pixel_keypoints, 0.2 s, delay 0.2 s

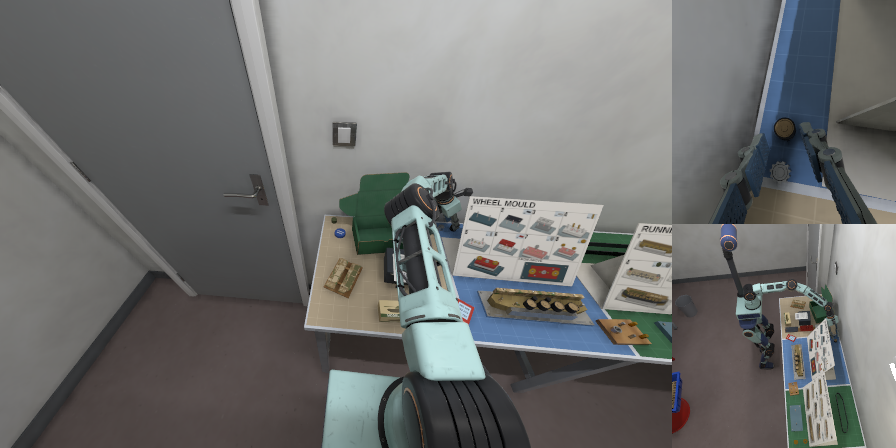R 504 -9 976, 51 49 71, 29 68 -68, 41. Base. Head 6 46. Camera 747, 0 -70 -72

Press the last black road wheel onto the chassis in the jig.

R611480522 B500500500
